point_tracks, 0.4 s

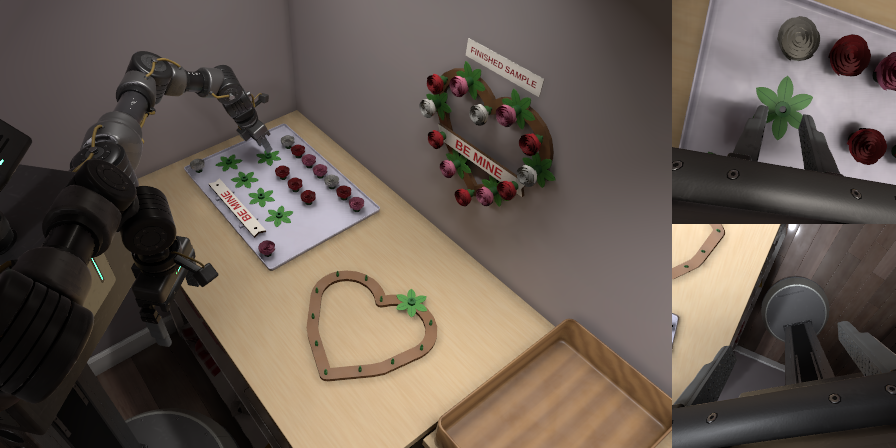R -258 139 940, 2 69 72, -22 71 -67, 110. L -226 -248 1803, 28 48 83, 64 55 -54, 35. Base. Camera 1190, -2 -69 -72
0: (160.2, 260.5, 0.853)
1: (193.0, 276.8, 0.984)
2: (161.2, 341.1, 0.897)
10: (247.7, 120.0, 1.704)
11: (268.2, 148.3, 1.789)
12: (258.3, 140.0, 1.818)
base: (0.000, 0.000, 0.000)

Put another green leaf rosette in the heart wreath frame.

0: (160.9, 260.5, 0.853)
1: (193.6, 276.8, 0.984)
2: (161.8, 341.1, 0.897)
10: (251.3, 128.0, 1.731)
11: (271.3, 155.5, 1.816)
12: (261.6, 147.2, 1.846)
